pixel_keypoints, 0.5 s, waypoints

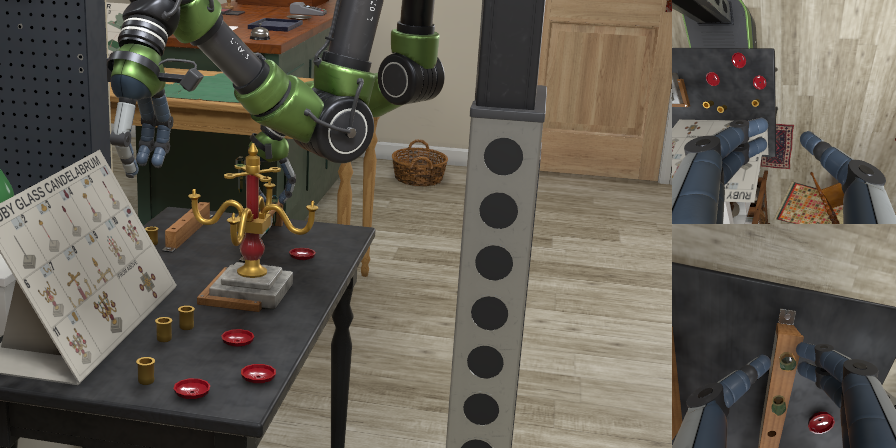R -145 -63 2294, 5 94 32, 100 -7 3, 27, tips 0 -23 146, 12 21 147, -12 22 146. L -259 -85 1328, -4 94 35, -29 32 -90, 34, tips 0 26 146, 12 -25 146, -12 -25 147. Base. Camera 1491, 3 -95 -32

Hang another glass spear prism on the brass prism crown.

R432382500430459500442457500t500510500i500492500m500492500 L303269500295412499316394502t500500500i500500500m500499500 B500500500
